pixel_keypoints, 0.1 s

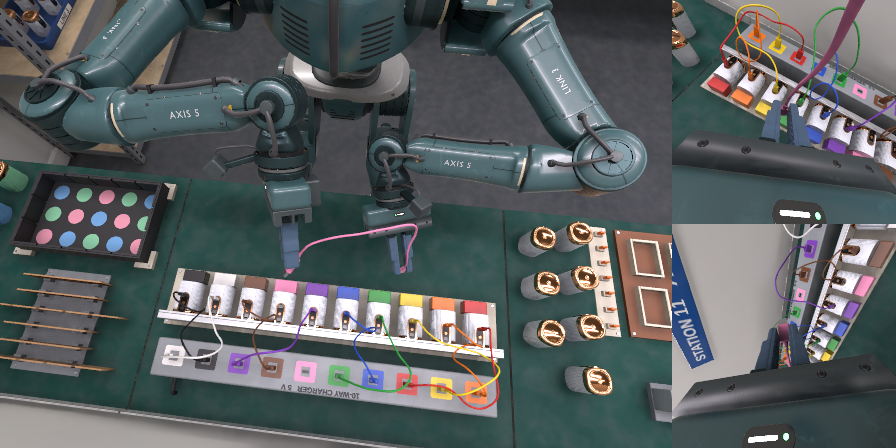R -66 45 520, 1 90 43, -28 -41 87, 15. L 121 76 664, 16 93 32, -98 19 -6, 11. Base. Camera 825, -1 -34 -94

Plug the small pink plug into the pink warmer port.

R446479539449594555452582529 L565479482562575483573573481 B500500500
